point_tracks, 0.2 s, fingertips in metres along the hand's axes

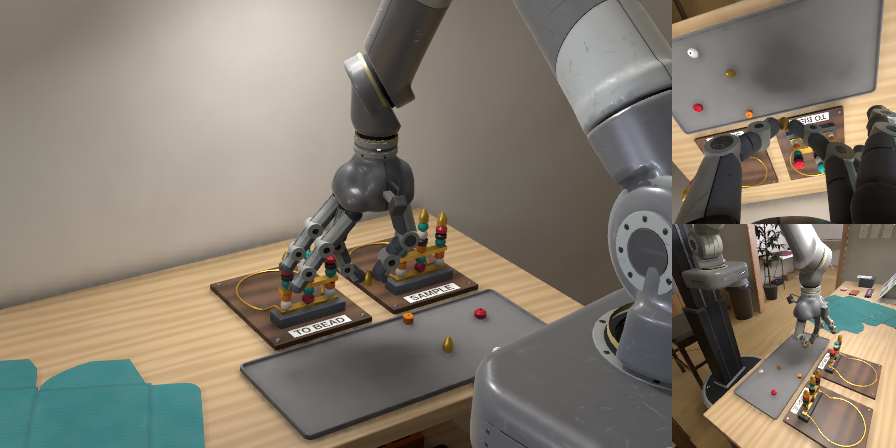R 47 63 1435, -4 90 42, -96 8 -26, 10, tips 0 -18 176, 30 112 167, 0 16 178, -30 112 167. Camera 782, 3 -91 -42
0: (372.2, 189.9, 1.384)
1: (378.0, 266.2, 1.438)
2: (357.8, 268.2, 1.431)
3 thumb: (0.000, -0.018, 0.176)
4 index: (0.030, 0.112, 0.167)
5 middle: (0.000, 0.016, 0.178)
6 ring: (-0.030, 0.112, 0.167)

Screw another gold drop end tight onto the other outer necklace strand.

0: (357.7, 152.6, 1.392)
1: (361.5, 230.4, 1.445)
2: (347.9, 231.2, 1.441)
3 thumb: (0.000, -0.015, 0.175)
4 index: (0.030, 0.112, 0.166)
5 middle: (0.000, 0.011, 0.177)
